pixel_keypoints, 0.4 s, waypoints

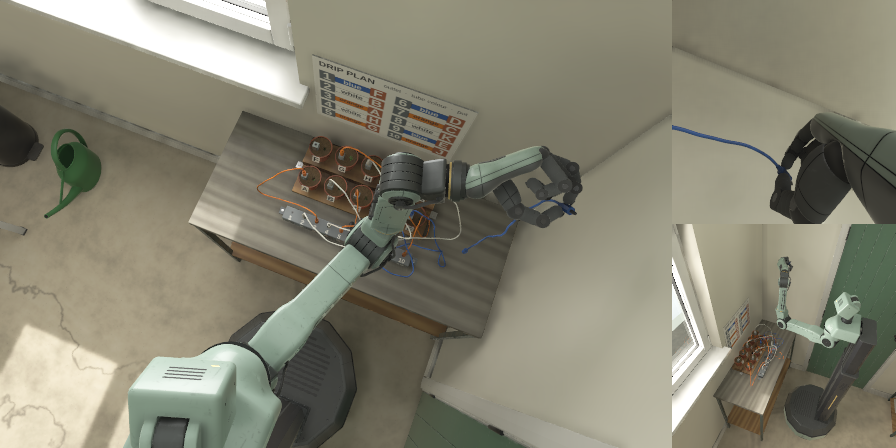R 361 -22 744, 77 64 -9, 60 -76 -26, 0, tips 23 42 129, 25 69 130, 8 54 76, -13 52 67. Base. Camera 1519, 0 -24 -97

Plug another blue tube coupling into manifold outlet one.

R642403492698480501706469501t501509497i502491495m500500501r500500500
